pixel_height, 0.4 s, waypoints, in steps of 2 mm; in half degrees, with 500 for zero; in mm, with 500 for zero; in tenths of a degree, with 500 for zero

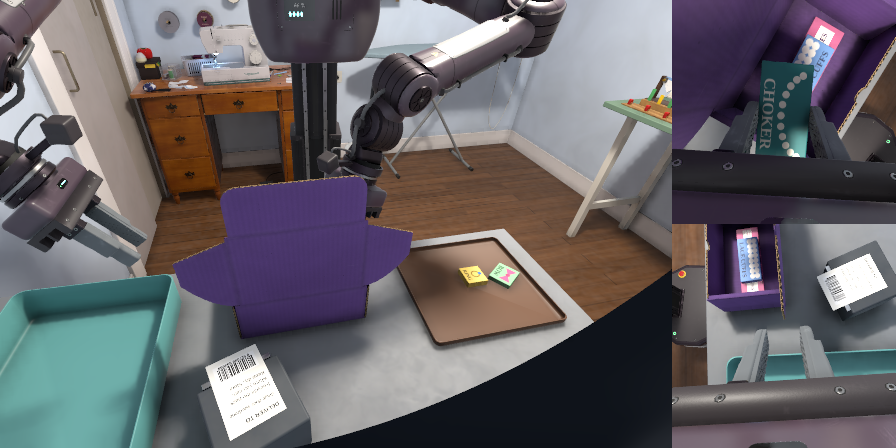R -269 311 356, 56 82 12, 21 0 -98, 30. L 2 410 493, -32 92 -25, -62 0 78, 48. Base. Camera 1371, 1 60 80, 100 -1 0

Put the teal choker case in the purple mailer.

R130245530500500500500 L307242480500534500489 B500500500
